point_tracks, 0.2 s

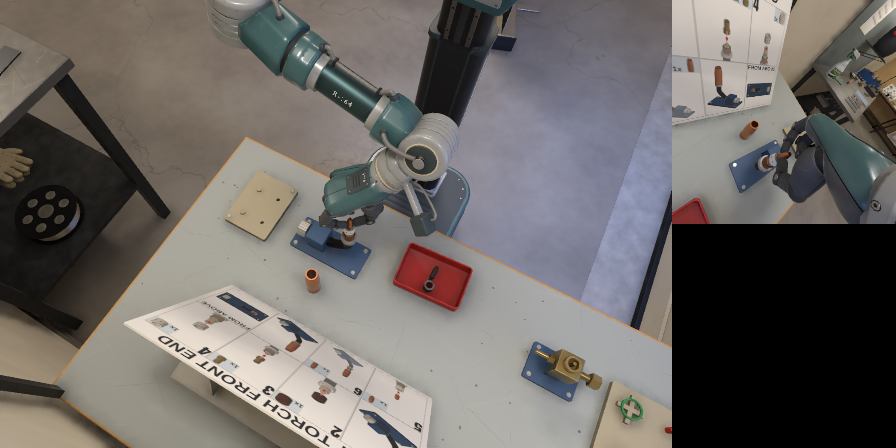R 20 0 782, 0 42 91, -100 7 -3, 2, tips 18 33 106, 20 55 109, 7 45 63, -10 43 56, -22 42 51. Camera 863, -1 -42 -91
0: (349.0, 188.7, 0.673)
1: (353.5, 222.6, 0.783)
2: (340.7, 223.6, 0.782)
3: (0.018, 0.033, 0.106)
4: (0.020, 0.055, 0.109)
5: (0.007, 0.045, 0.063)
6: (-0.010, 0.043, 0.056)
7: (-0.022, 0.042, 0.051)

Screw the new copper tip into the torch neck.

0: (348.3, 189.4, 0.673)
1: (354.0, 222.0, 0.783)
2: (340.2, 226.1, 0.781)
3: (0.018, 0.032, 0.106)
4: (0.020, 0.058, 0.109)
6: (-0.011, 0.042, 0.056)
7: (-0.021, 0.042, 0.051)
